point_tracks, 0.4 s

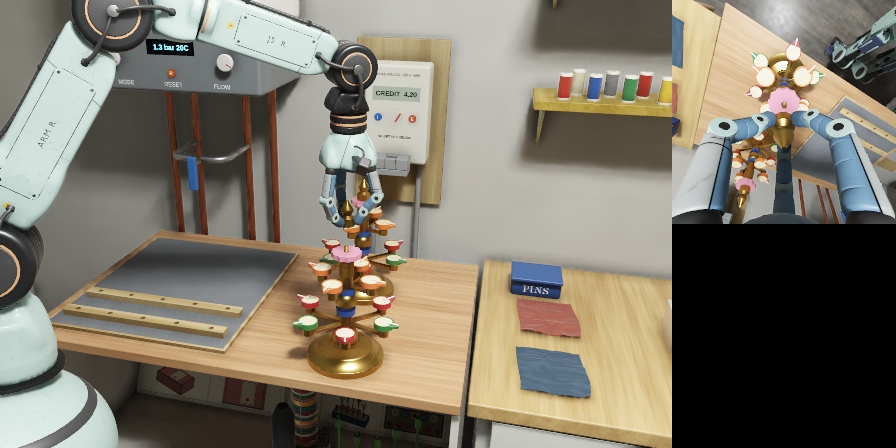R 19 -13 1083, -1 93 38, -96 -11 25, 20, tips 0 -19 145, 16 8 146, -15 9 146. Base. Camera 676, 0 -93 -38
0: (347.1, 146.8, 1.038)
1: (357.5, 216.7, 1.078)
2: (334.7, 214.2, 1.088)
3: (0.000, -0.019, 0.145)
4: (0.016, 0.008, 0.146)
5: (-0.015, 0.009, 0.146)
base: (0.000, 0.000, 0.000)

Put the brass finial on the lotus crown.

0: (347.9, 170.0, 1.051)
1: (352.7, 237.4, 1.095)
2: (338.4, 235.4, 1.101)
3: (0.000, -0.007, 0.140)
4: (-0.001, 0.000, 0.137)
5: (0.002, 0.000, 0.136)
